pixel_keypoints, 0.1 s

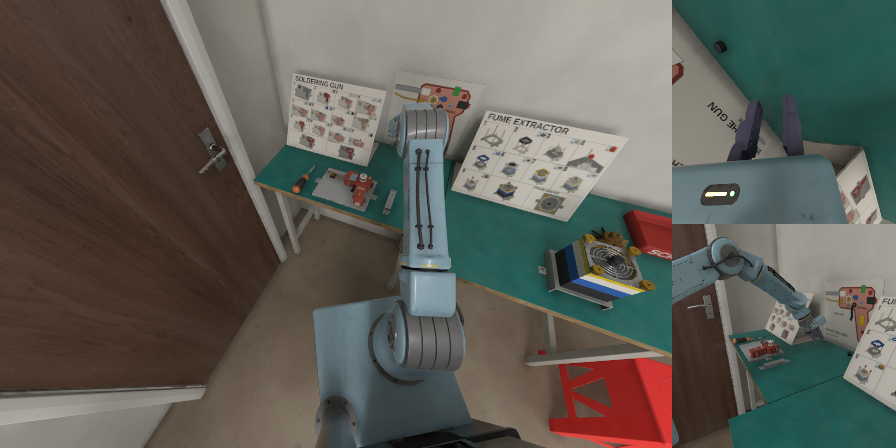R 302 -282 950, 36 30 88, -60 80 -3, 25. Head -9 55. Camera 688, 0 -57 -82

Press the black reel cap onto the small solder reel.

R572374513577390512574405509
